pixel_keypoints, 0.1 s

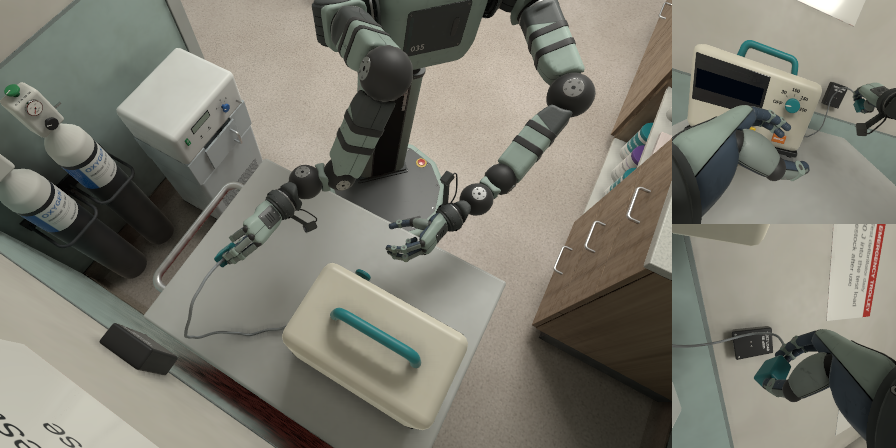R -201 55 837, -79 54 29, -8 38 -92, 30, tips 13 18 104, 20 61 105, 6 61 105, -9 36 48. L 123 30 922, -94 7 32, 14 -81 56, 48, tips 12 -9 104, 20 -69 105, 5 -70 105, -9 -34 55. Camera 1910, -3 -41 -91

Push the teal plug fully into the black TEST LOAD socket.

R432496502386541480383555497t502526492i499485497m499486495r500499501 L612514500556498502554541498t500500500i500500500m500499500r500500500
